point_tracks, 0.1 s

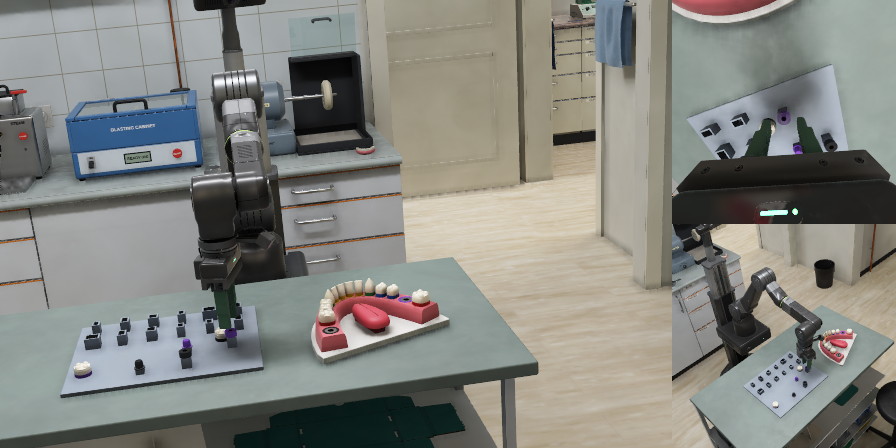R -192 165 1605, 8 95 31, -12 31 -94, 37. Base. Camera 1567, -8 -95 -30
0: (218.8, 252.1, 1.568)
1: (230.7, 309.0, 1.631)
2: (223.2, 322.0, 1.578)
base: (0.000, 0.000, 0.000)

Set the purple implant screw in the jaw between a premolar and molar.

0: (219.3, 254.0, 1.570)
1: (231.1, 310.7, 1.633)
2: (223.6, 323.8, 1.580)
